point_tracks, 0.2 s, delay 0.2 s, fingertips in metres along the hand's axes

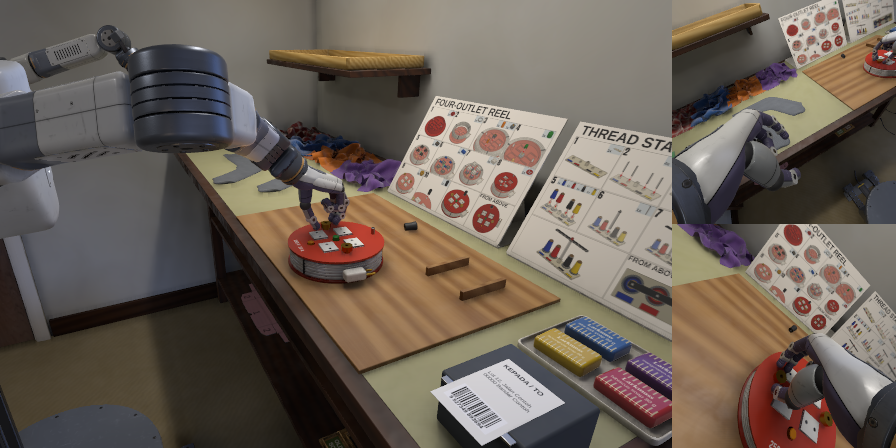R -23 -7 920, 12 88 46, 84 -33 43, 26, tips 15 27 124, 23 67 125, 6 67 125, -10 40 66, -21 39 60. L -481 -317 1239, 10 99 3, -95 11 -30, 27, tips 15 -14 124, 21 -77 125, 6 -34 76, -9 -32 67, -20 -34 61. Base. Camera 1225, 0 -92 -39
0: (315.9, 164.9, 0.865)
1: (314.3, 223.2, 0.910)
2: (333.1, 215.9, 0.930)
3 thumb: (0.015, 0.027, 0.124)
4 index: (0.023, 0.067, 0.125)
5 middle: (0.006, 0.067, 0.125)
6 ring: (-0.010, 0.040, 0.066)
7 little: (-0.021, 0.039, 0.060)
10: (157.0, 65.7, 1.235)
11: (152.9, 109.4, 1.232)
12: (170.9, 108.9, 1.246)
13 thumb: (0.015, -0.014, 0.124)
14 index: (0.021, -0.077, 0.125)
15 middle: (0.006, -0.034, 0.076)
16 ring: (-0.009, -0.032, 0.067)
17 little: (-0.020, -0.034, 0.061)
base: (0.000, 0.000, 0.000)

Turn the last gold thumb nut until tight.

0: (316.2, 165.7, 0.864)
1: (314.4, 224.0, 0.909)
2: (333.3, 216.8, 0.928)
4 index: (0.023, 0.068, 0.125)
5 middle: (0.006, 0.066, 0.125)
7 little: (-0.022, 0.039, 0.059)
10: (156.9, 65.7, 1.234)
11: (152.8, 109.4, 1.231)
12: (170.8, 108.9, 1.245)
15 middle: (0.006, -0.034, 0.077)
17 little: (-0.019, -0.034, 0.062)
